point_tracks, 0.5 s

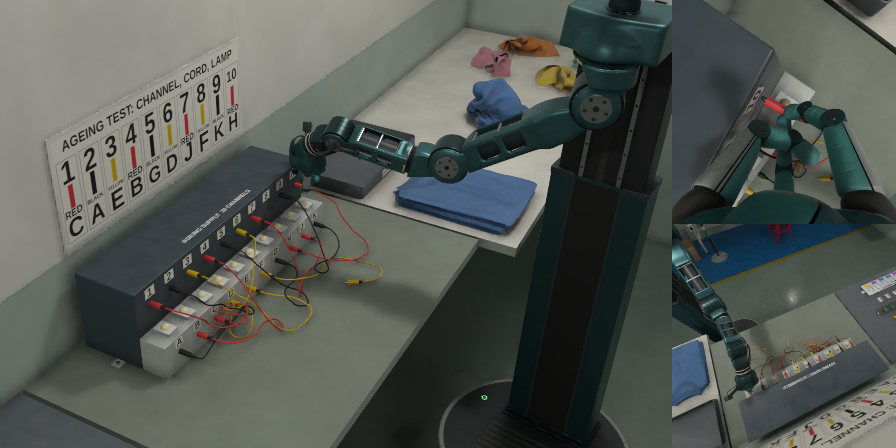R -81 -99 2163, -11 60 79, 88 42 -20, 13, tips 0 28 104, 8 5 150, -6 4 149. Base. Camera 2009, 3 -84 -53
0: (307.1, 152.5, 2.068)
1: (297.5, 181.1, 2.166)
2: (309.0, 186.6, 2.160)
3: (0.000, 0.028, 0.104)
4: (0.008, 0.005, 0.150)
5: (-0.006, 0.004, 0.149)
base: (0.000, 0.000, 0.000)

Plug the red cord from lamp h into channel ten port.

0: (317.7, 157.9, 2.065)
1: (299.9, 181.3, 2.163)
2: (306.4, 185.7, 2.163)
3: (0.000, 0.029, 0.104)
4: (0.004, 0.003, 0.147)
5: (0.000, -0.003, 0.144)
